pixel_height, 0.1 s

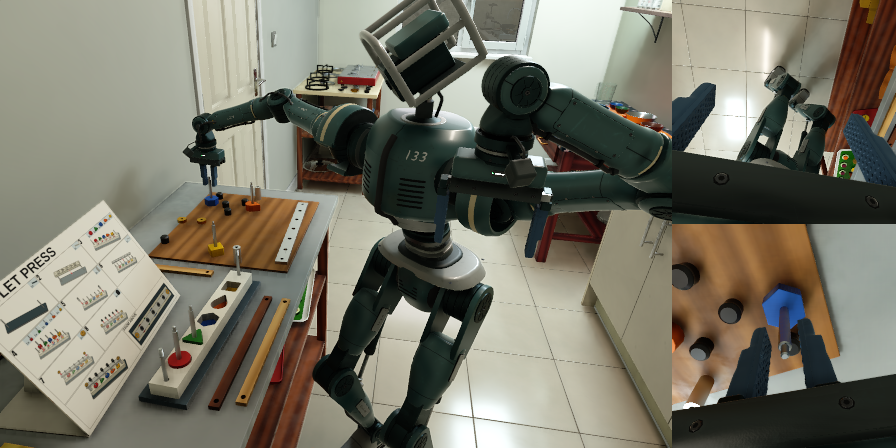R -426 647 1524, -1 100 0, -96 -1 28, 25. L 213 316 564, 0 100 0, -96 0 29, 110. Base. Camera 740, 1 47 88, 100 -3 0

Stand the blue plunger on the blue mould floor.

R209181093500500500475 L483239424 B500500500
